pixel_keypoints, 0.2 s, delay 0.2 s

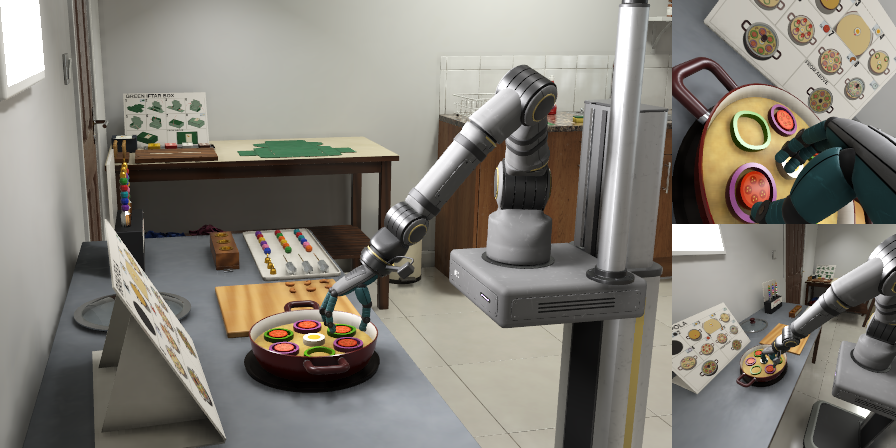R 21 186 1479, 0 97 24, -100 1 -6, 42, tips 13 12 105, 18 67 106, 3 66 105. Base. Camera 1424, 0 -97 -24

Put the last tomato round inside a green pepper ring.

R500518547516606549482609543t500497500i500502500m500503500 B500500500
